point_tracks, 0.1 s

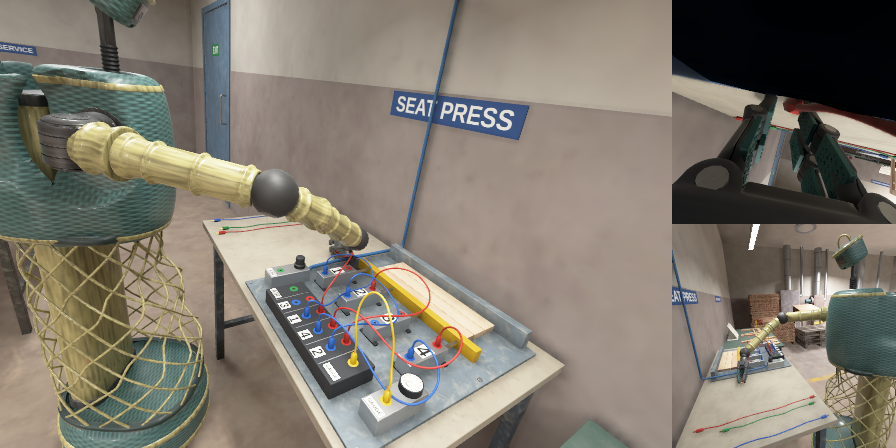R 0 92 1412, -33 17 93, -94 1 -33, 28. Base. Camera 649, 12 -92 -38
0: (345.0, 241.3, 1.300)
1: (340.3, 244.3, 1.420)
2: (329.7, 244.7, 1.404)
base: (0.000, 0.000, 0.000)

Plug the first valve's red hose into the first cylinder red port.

0: (345.1, 241.5, 1.301)
1: (340.3, 244.6, 1.420)
2: (329.7, 245.0, 1.404)
